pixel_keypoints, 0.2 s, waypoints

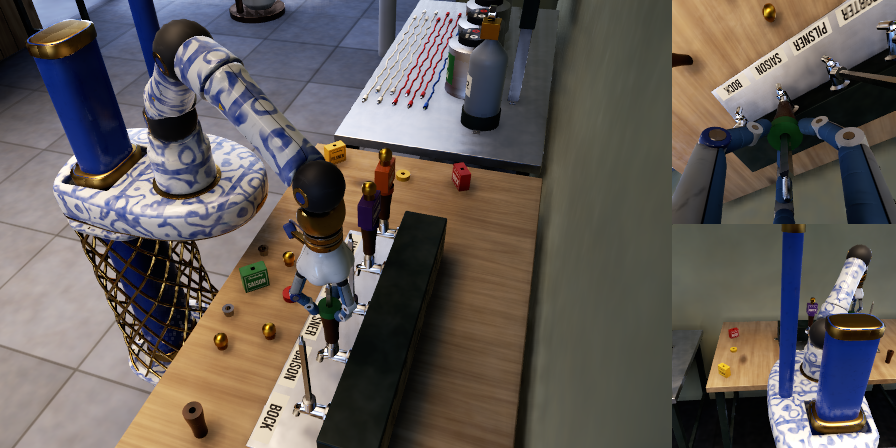R -11 138 932, 5 76 65, 98 -16 11, 35, tips 0 -25 146, 23 13 146, -21 13 146. Base. Camera 941, -4 -75 -66

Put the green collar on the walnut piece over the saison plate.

R488544500476625500510615501t500499500i501501500m499501500 B500500500
